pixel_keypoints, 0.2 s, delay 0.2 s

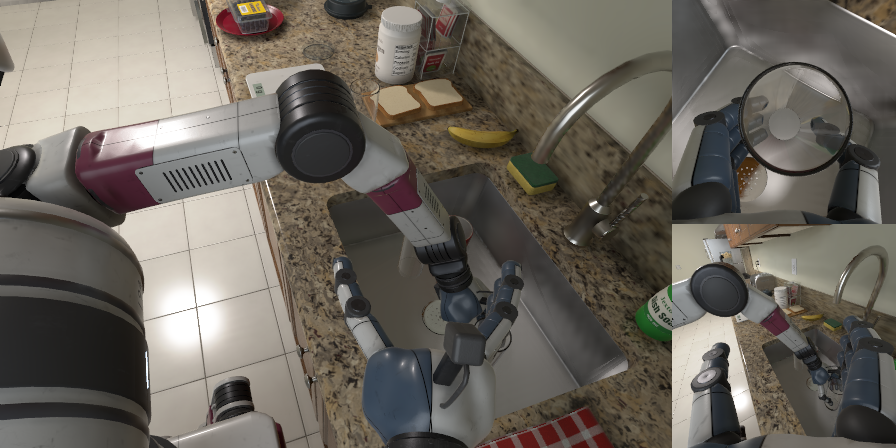R 80 54 386, 13 -66 74, 99 12 -7, 126, tips 0 -75 145, 23 74 147, 0 74 147, -23 74 147. L 266 224 769, 41 85 34, -72 53 -45, 56, tips 0 41 145, 23 -27 146, 0 -32 146, -23 -28 147. Camera 865, 2 -63 -78

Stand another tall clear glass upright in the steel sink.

R589779499 L622607507632699512652666503t500477496i500512497m500512498r500513497
